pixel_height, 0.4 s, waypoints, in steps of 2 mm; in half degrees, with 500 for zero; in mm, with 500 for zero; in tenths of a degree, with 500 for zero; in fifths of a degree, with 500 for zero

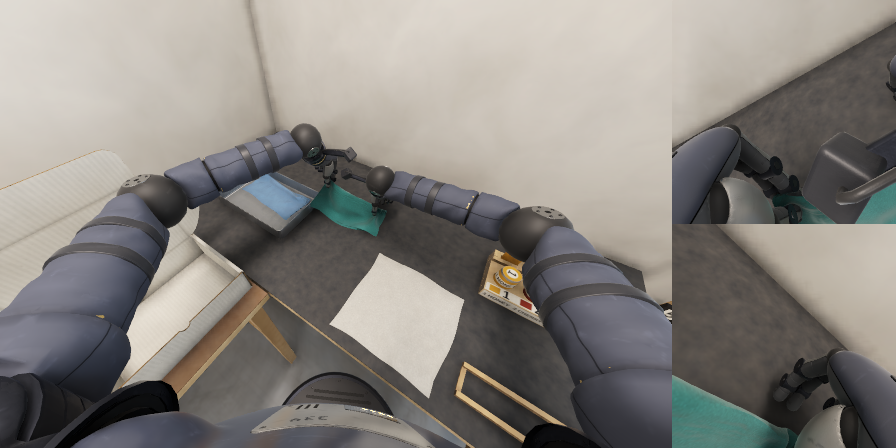R 144 549 541, 0 100 1, 45 -1 89, 46, tips 15 16 124, 24 77 126, 6 77 125, -10 40 66, -21 39 59. L -21 462 564, 0 100 0, -32 0 -95, 0, tips 14 -38 124, 25 -48 125, 6 -50 125, -10 -43 56, -22 -42 51. Base. Head 5 50. Camera 1436, 0 77 64, 100 0 0

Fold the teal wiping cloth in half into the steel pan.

R376208438500500500499t500500500i500501500m500500500r500500500l500500499 L328181487t503480492i496509496m499509495r500500500l500500500 B500500500 E501500
